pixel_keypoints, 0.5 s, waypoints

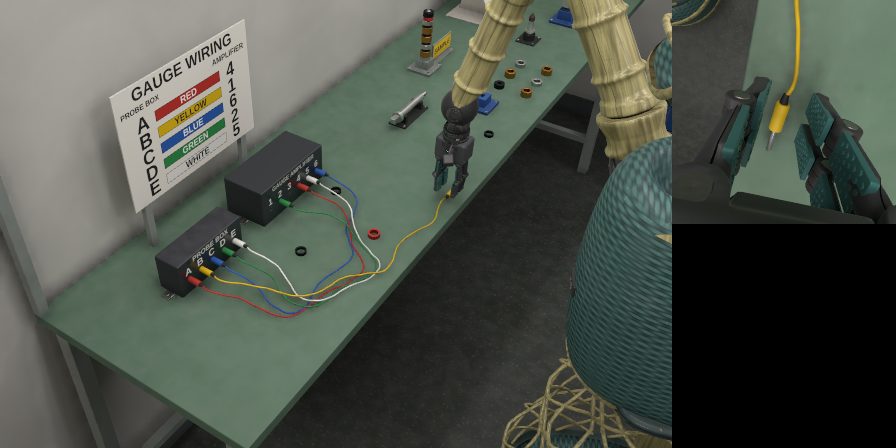R 286 -101 1916, -1 74 67, -81 -39 43, 34. Base. Camera 1226, 0 -76 -65

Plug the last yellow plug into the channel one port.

R614396510618457510602447508 B500500500
